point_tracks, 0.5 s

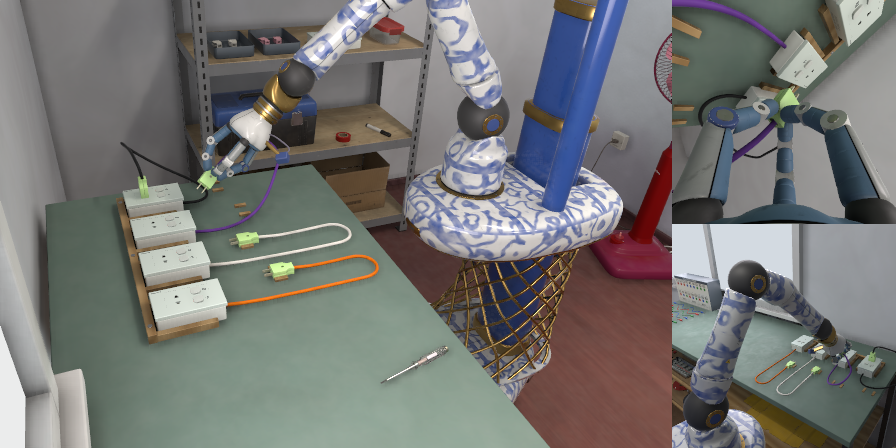R -247 -108 1191, -67 73 13, -54 -35 -77, 8, tips 0 -16 146, 4 2 142, -13 9 146. Base. Camera 686, 5 -84 -54
0: (252.7, 125.9, 1.176)
1: (219.4, 173.0, 1.202)
2: (209.8, 167.1, 1.180)
3: (0.000, -0.016, 0.146)
4: (0.004, 0.002, 0.142)
5: (-0.013, 0.009, 0.146)
base: (0.000, 0.000, 0.000)

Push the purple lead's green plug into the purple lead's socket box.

0: (220.1, 127.0, 1.130)
1: (189.1, 175.7, 1.166)
2: (186.6, 177.6, 1.146)
3: (0.000, -0.003, 0.140)
4: (0.002, 0.001, 0.140)
5: (-0.001, -0.006, 0.137)
